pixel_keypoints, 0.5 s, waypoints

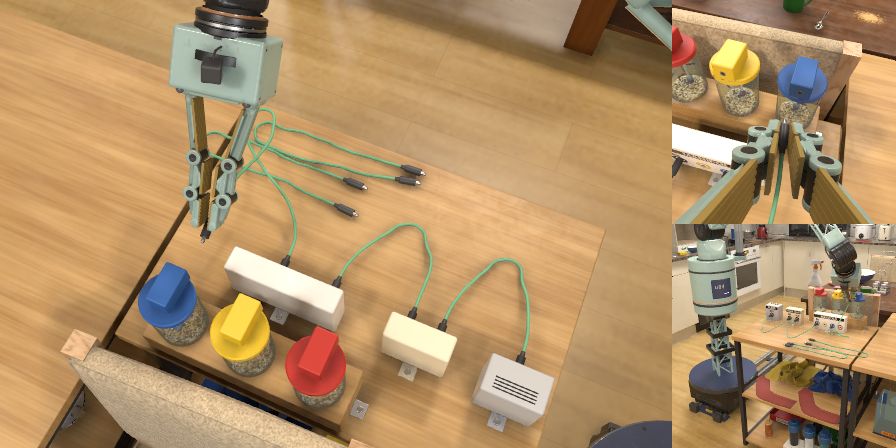R -173 -19 952, -17 92 35, -96 -24 15, 11. Base. Camera 1795, -3 -44 -90

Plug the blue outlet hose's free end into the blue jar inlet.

R375385482364512486352504485 B500500500
